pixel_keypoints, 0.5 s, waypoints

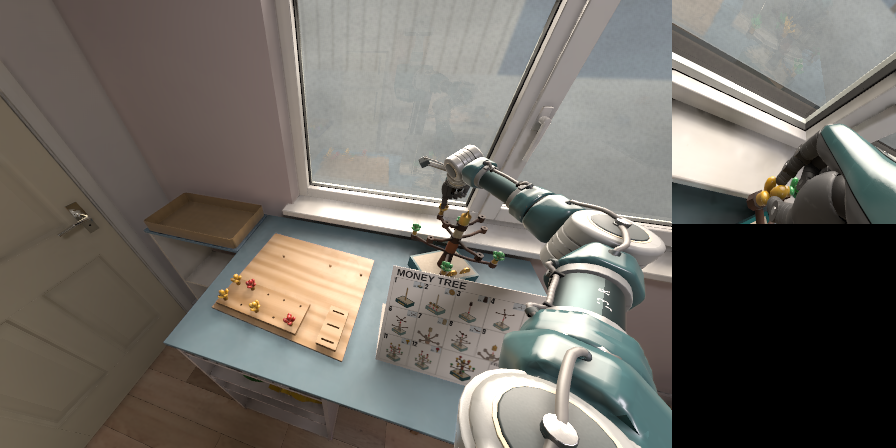R 379 -72 783, 2 77 64, 53 -55 64, 4, tips 15 34 124, 16 61 125, 7 43 74, -10 40 66, -21 39 59. Base. Head -30 40. Camera 1617, 0 -76 -64

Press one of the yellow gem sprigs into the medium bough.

R616427511605475515605472506t504529488i506470486m500500496r500501496l500500497 B500500500
